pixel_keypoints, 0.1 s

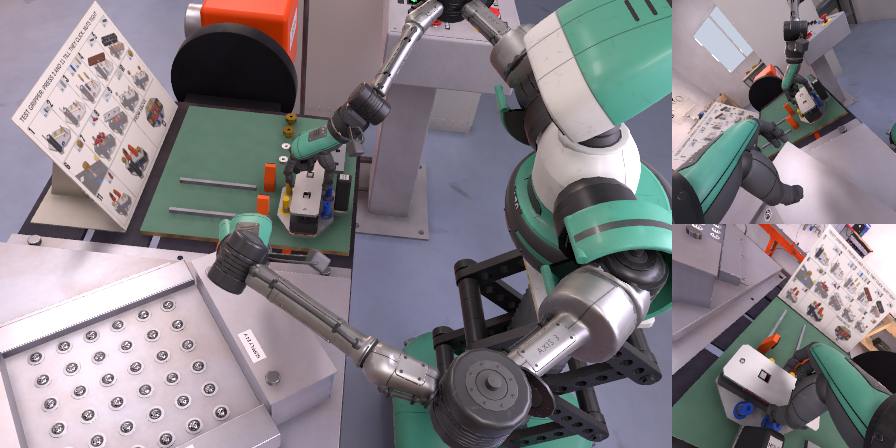R -57 -82 1263, -7 70 71, -100 -9 0, 34, tips 15 12 124, 15 78 125, 7 45 63, -10 42 56, -22 42 51. L -123 58 994, -8 51 85, 1 86 -51, 67, tips 15 -6 125, 24 -88 126, 6 -88 125, -10 -40 66, -21 -39 59. Base. Camera 951, 7 -68 -73

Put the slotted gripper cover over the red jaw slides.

R473368500480439500462437500t501515498i501485498m500500500r500500500l500500500 L420495500421591499424515501t500500500i500500500m500500500r500500500l500500499 B500500500
